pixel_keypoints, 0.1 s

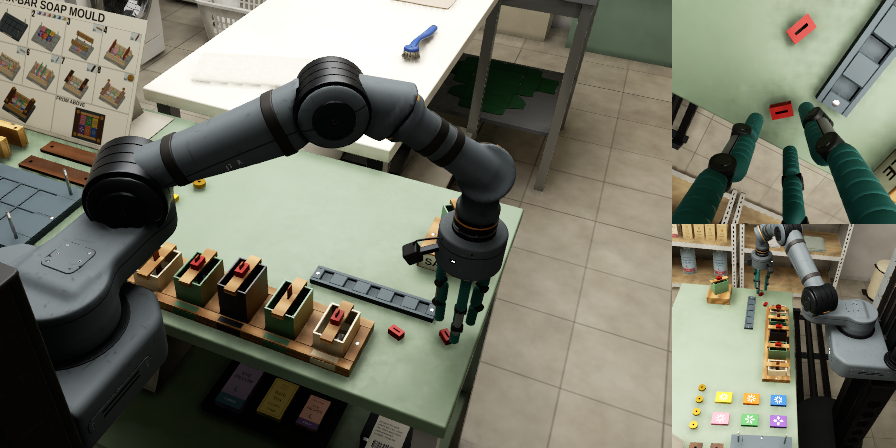R 194 159 1093, -2 77 63, -77 -42 48, 43. Base. Camera 847, 3 -77 -63

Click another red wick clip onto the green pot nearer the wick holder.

R627571507633665506600637506
